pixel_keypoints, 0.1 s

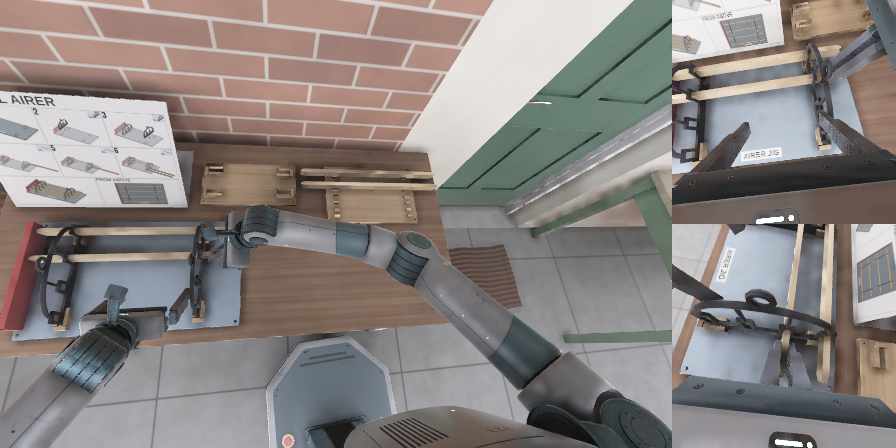R -325 83 833, -65 31 69, -8 -93 34, 11. L -419 166 718, -20 -16 97, 98 -1 20, 128. Base. Camera 1755, 18 -36 -92

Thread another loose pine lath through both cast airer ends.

R397527500378559495379531504 L296641500 B500500500
